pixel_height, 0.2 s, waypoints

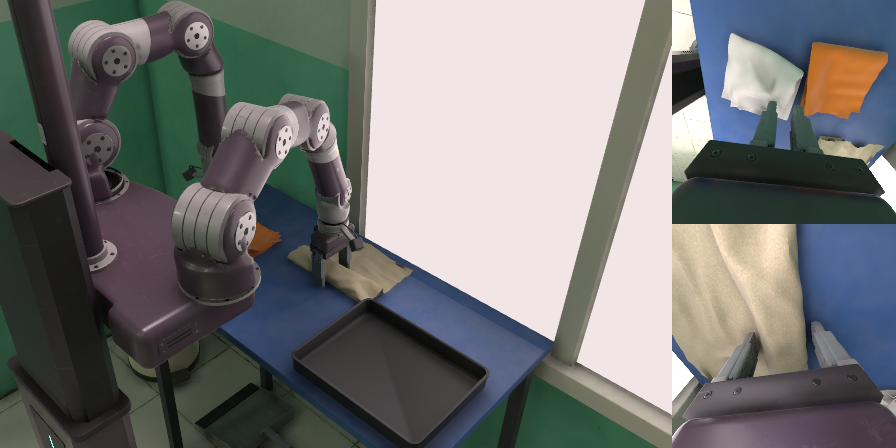R 5 1027 1266, 0 100 0, -68 -1 -73, 74. L -243 953 1311, 1 100 0, 68 -1 73, 22. Base. Camera 1041, 1 58 82, 100 -1 0

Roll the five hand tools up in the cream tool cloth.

R331271014500500500491 B500500500
